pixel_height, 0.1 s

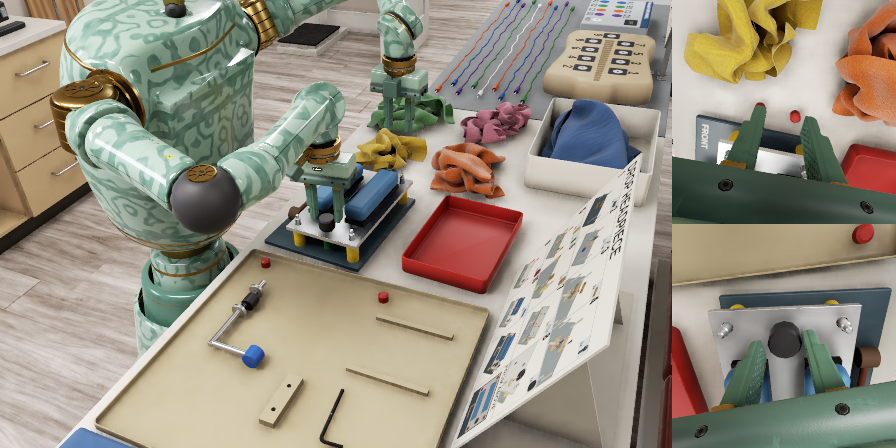R -55 644 961, 0 100 0, -94 0 33, 36. L 100 605 1233, -1 100 1, 87 1 -48, 34. Base. Camera 737, -3 57 82, 100 6 0

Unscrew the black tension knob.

R326216085500548500500 L398123132 B500500500
